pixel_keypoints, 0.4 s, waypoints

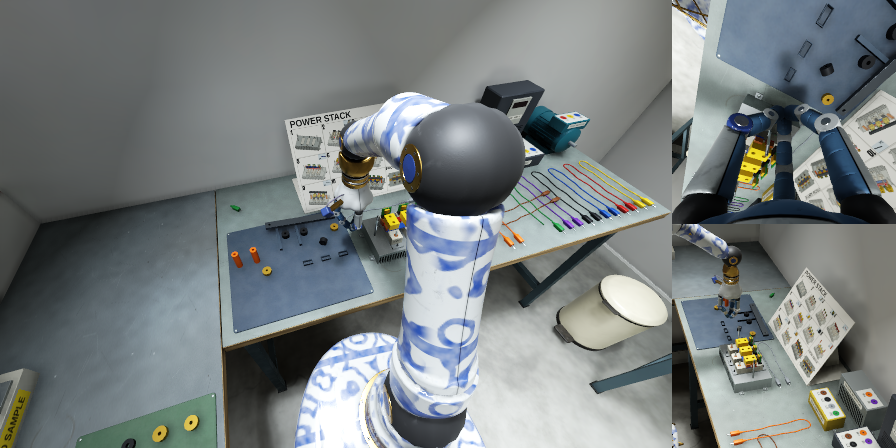R 41 1 731, -1 65 76, -29 -73 62, 0, tips 0 -7 147, 7 4 147, -6 4 147. Base. Camera 690, 0 -65 -76

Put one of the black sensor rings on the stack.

R487465563488515556488507555t500505498i494497497m506496497 B500500500
